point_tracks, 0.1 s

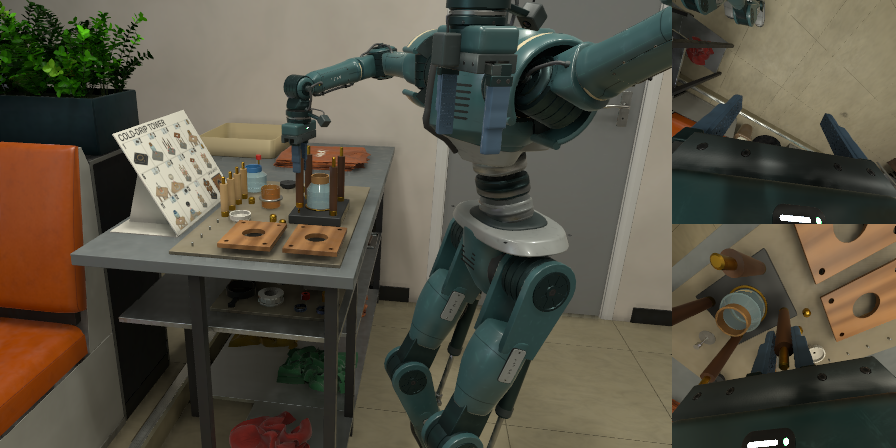R -98 -153 1495, -1 94 34, -41 31 -86, 21. L 155 -109 666, -2 94 34, 24 33 -91, 110. Base. Camera 534, 2 -94 -34
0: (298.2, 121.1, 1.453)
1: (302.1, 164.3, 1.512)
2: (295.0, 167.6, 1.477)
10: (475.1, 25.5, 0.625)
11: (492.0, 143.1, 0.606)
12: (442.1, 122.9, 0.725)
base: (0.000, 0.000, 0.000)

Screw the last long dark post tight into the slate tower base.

0: (297.1, 121.9, 1.456)
1: (299.4, 165.8, 1.506)
2: (295.8, 167.5, 1.489)
